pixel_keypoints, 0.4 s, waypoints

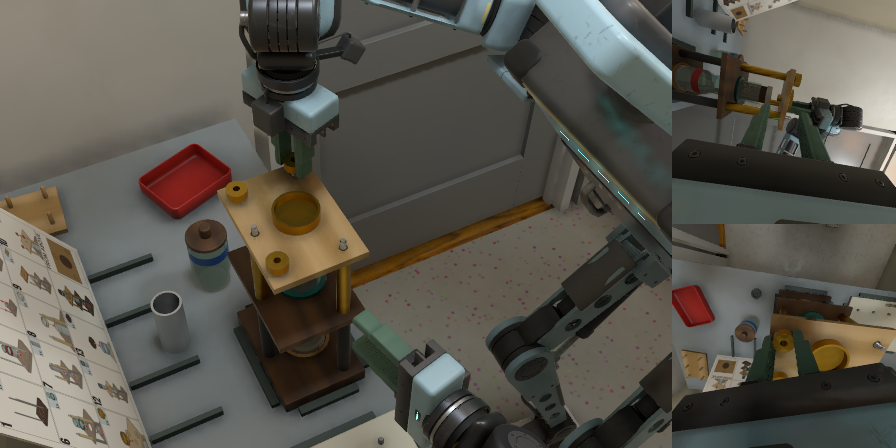R -52 -78 1080, 1 65 76, 73 51 -45, 24. L 33 120 957, -64 -57 51, -1 -66 -75, 36. Camera 1066, -1 -66 -75

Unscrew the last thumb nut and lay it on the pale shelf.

R430287483430389485444416484 L606777500
